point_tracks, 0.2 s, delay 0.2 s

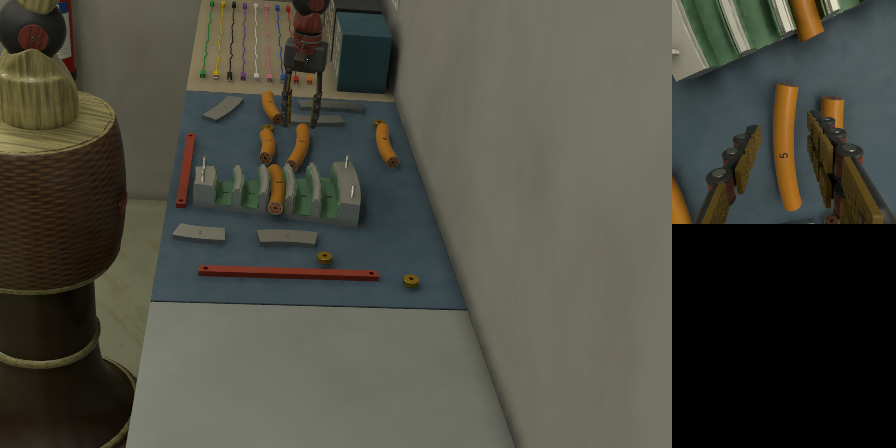R -82 -244 1965, -10 86 51, -99 -14 3, 47. Base. Camera 935, 10 -85 -51
0: (303.8, 66.8, 1.904)
1: (313.8, 118.3, 1.964)
2: (284.9, 114.5, 1.966)
base: (0.000, 0.000, 0.000)

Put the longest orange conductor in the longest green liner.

0: (307.9, 72.1, 1.985)
1: (317.4, 121.3, 2.046)
2: (289.7, 117.7, 2.047)
